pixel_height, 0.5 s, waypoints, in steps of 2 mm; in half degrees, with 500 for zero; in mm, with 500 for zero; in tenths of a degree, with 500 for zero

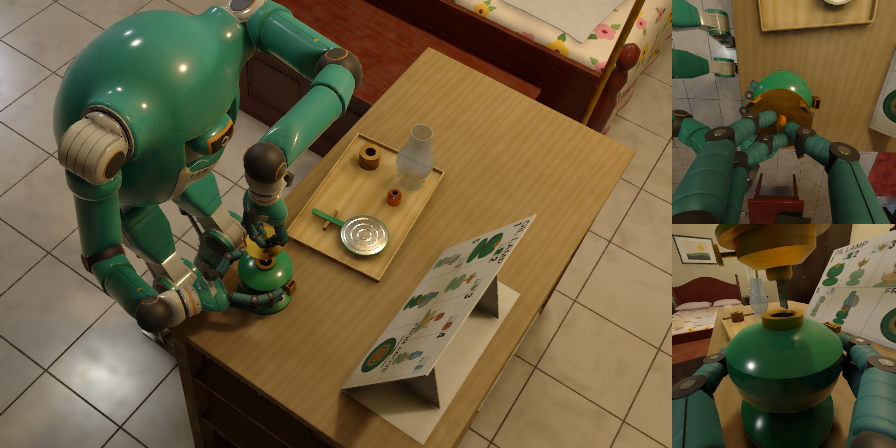R -54 1405 876, 87 6 49, 49 0 -87, 108, tips 0 -63 146, 12 62 147, -12 62 147. L -46 1282 876, 0 100 1, 82 0 -58, 0, tips 0 8 143, 12 -16 148, -12 0 143. Base. Camera 2282, 6 81 58, 100 -7 0

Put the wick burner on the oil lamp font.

R261272439500500500485t500522502i500481502m500482502 L267245492505501512500t500486492i500525487m500489505 B500500500
